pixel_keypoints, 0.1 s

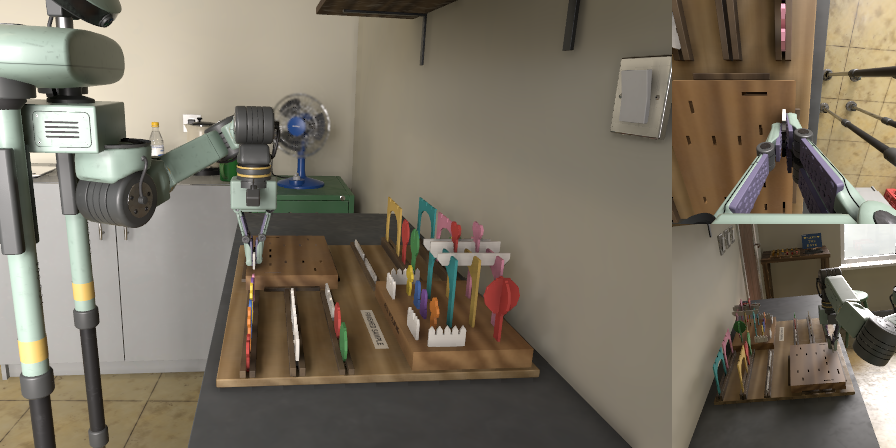R -157 58 1053, -3 97 24, -99 0 -12, 4. Base. Camera 386, 3 -97 -25

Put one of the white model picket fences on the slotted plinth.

R418454501427546501409546500 B500500500
